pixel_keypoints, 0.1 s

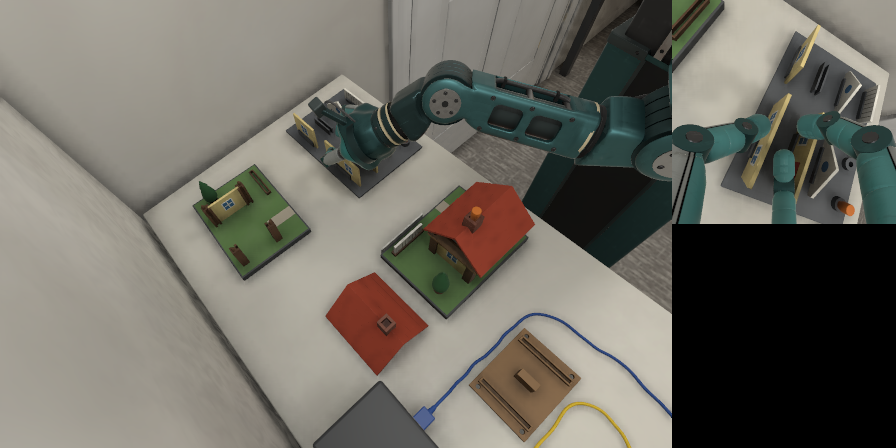R 12 -142 709, -33 -8 94, 76 -61 22, 26, tips 0 -21 153, 18 11 152, -19 11 152. Base. Camera 1464, -13 -47 -87

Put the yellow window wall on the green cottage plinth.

R533377523498398521514379519t500500500i500500500m500500500 B500500500
